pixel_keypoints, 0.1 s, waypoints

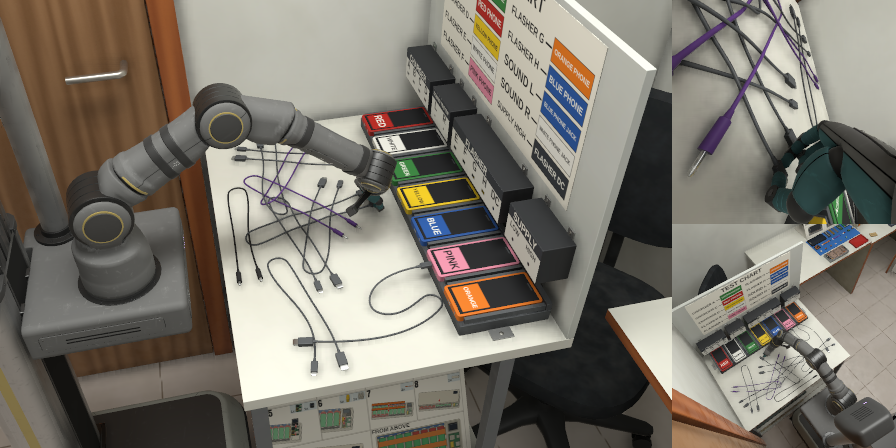R 86 -42 1524, 35 60 72, -43 -58 69, 2, tips 15 28 90, 15 49 91, 6 37 54. Base. Camera 1760, -1 -76 -65

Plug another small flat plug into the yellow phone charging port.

R520400489541459491537453488t501507497i501494497m500501499 B500500500
